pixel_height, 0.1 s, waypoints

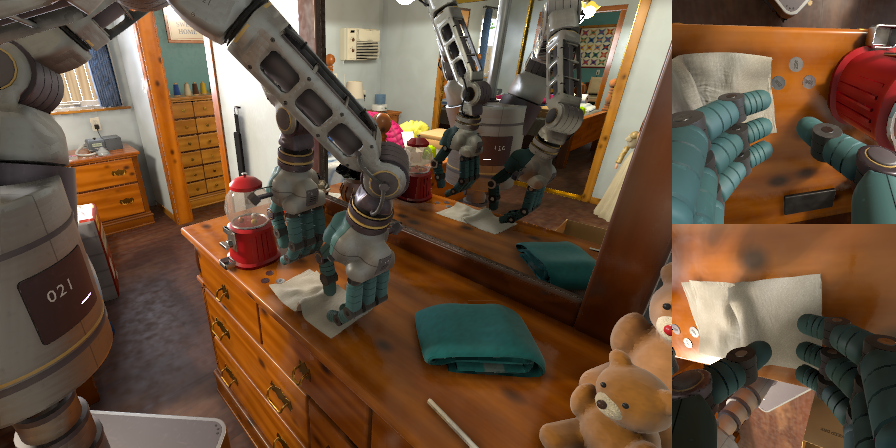R 2 499 680, -23 93 27, 59 36 -73, 30, tips 0 -30 232, 37 28 235, 0 28 234, -37 28 235. L -126 460 855, -12 98 13, -65 -18 74, 30, tips 0 31 232, 37 -28 235, 0 -27 235, -37 -28 234. Camera 562, 0 42 91, 100 1 0

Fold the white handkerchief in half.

R339303036500498498499t500501500i500500500m500500500r500499500 L290245102499500499499t500500500i500500500m500500500r500500500
